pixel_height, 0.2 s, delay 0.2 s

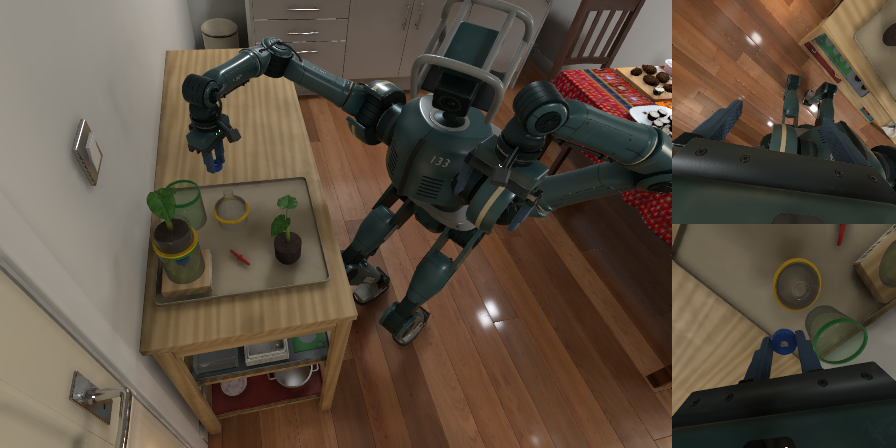R -252 704 765, 0 100 1, -37 1 -93, 32. L 325 521 499, 0 100 0, -67 0 74, 110. Base. Camera 870, 6 77 64, 100 -8 0

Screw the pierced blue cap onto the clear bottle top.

R221180156500419499468 L486203348 B500500500
